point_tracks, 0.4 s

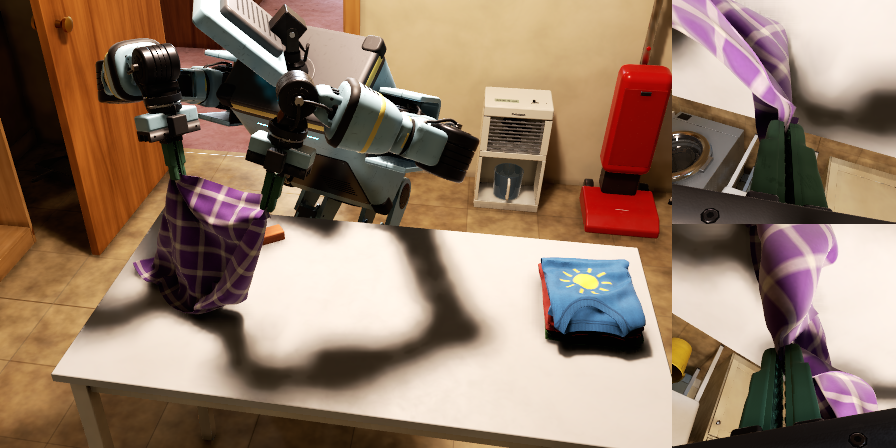R -306 -99 1425, 13 95 30, 71 -30 64, 4. L -122 -37 1334, -27 88 39, 94 33 -11, 2. Base. Camera 1813, -1 -83 -56
0: (164.4, 110.3, 1.389)
1: (171.3, 173.4, 1.417)
2: (181.9, 170.2, 1.433)
10: (283.4, 141.3, 1.288)
11: (273.2, 204.7, 1.333)
12: (261.7, 200.6, 1.335)
base: (0.000, 0.000, 0.000)

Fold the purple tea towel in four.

0: (163.3, 106.8, 1.380)
1: (170.5, 170.6, 1.407)
2: (181.7, 167.0, 1.425)
10: (287.0, 135.6, 1.285)
11: (277.5, 199.7, 1.330)
12: (265.3, 196.0, 1.330)
